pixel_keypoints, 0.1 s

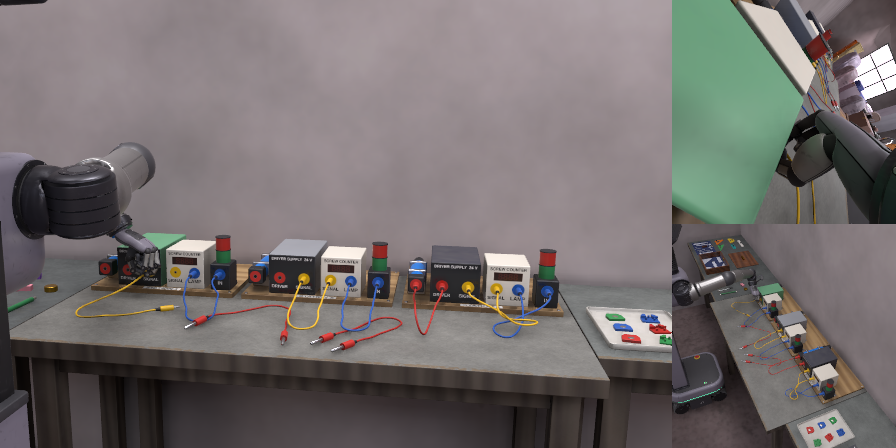R -440 121 1585, -2 99 16, 98 5 -20, 0, tips 13 33 90, 15 45 93, 6 38 53, -9 37 47. Base. Camera 469, 1 -98 -19

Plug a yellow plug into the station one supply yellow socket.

R308500500306577500314578500t504514491i504483487m500500500r500500500 B500500500
